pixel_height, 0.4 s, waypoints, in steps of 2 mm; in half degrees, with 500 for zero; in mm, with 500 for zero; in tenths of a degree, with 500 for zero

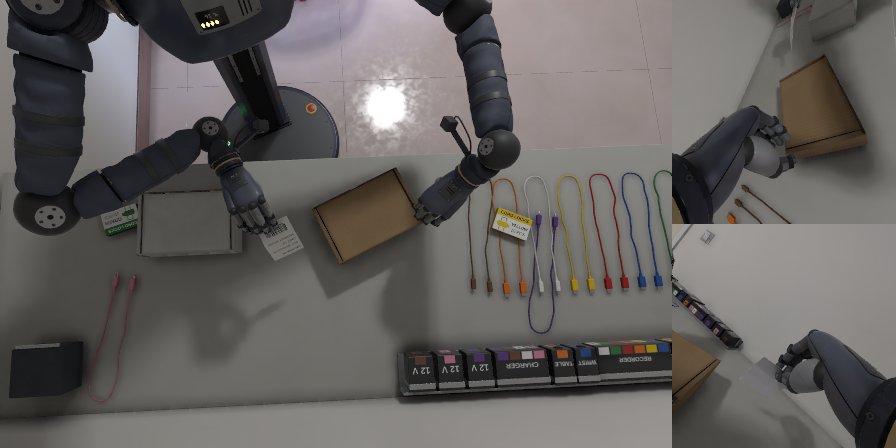R -134 789 111, 34 69 -64, 37 -72 -58, 0, tips 15 42 124, 21 54 125, 4 52 125, -12 47 121, -28 51 109. L 219 846 172, 0 100 0, 74 0 67, 21, tips 15 -29 124, 21 -65 126, 4 -65 125, -12 -65 122, -28 -68 109. Base. Camera 1778, 1 99 14, 100 -1 0

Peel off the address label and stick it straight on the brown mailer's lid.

R316213490490501495500t501510496i499493498m501494497l500500500 L425201466500500500501t500500500i500500500m500500500r500500500l500500500 B500500500
